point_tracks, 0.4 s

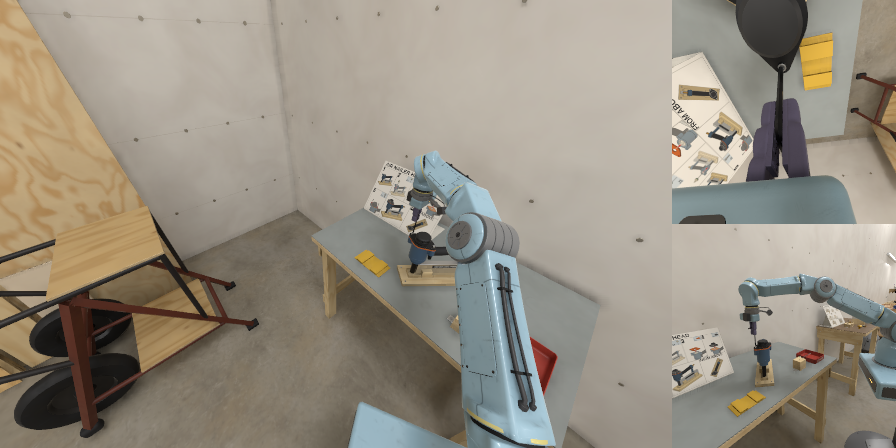R 288 -24 811, 1 78 62, -75 42 -52, 4. Camera 1583, 0 -78 -63
0: (422.3, 187.1, 0.737)
1: (416.3, 215.0, 0.818)
2: (412.6, 217.7, 0.805)

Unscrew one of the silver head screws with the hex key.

0: (423.2, 186.6, 0.739)
1: (418.0, 216.0, 0.812)
2: (412.4, 215.6, 0.814)
